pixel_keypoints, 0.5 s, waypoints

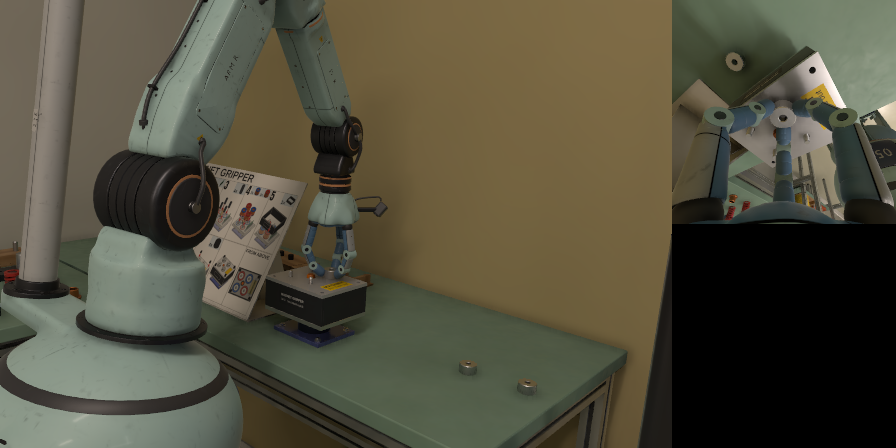R -8 85 1228, -4 97 22, -33 20 -92, 23, tips 0 -20 146, 16 9 146, -18 10 146. Base. Camera 472, 5 -98 -22

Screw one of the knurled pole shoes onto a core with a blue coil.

R497472500500559502490569498t500499500i501501500m499501500 B500500500
